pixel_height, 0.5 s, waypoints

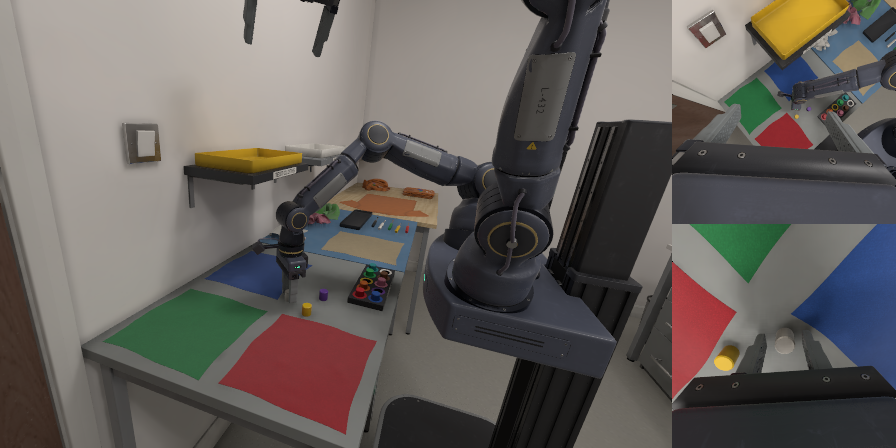R -93 457 765, 0 100 1, -45 -1 89, 46. L -97 -125 594, -26 82 51, 89 0 46, 110. Base. Camera 480, 3 31 95, 100 -8 0

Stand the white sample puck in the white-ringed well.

R288292023500500500473 L284040605 B500500500
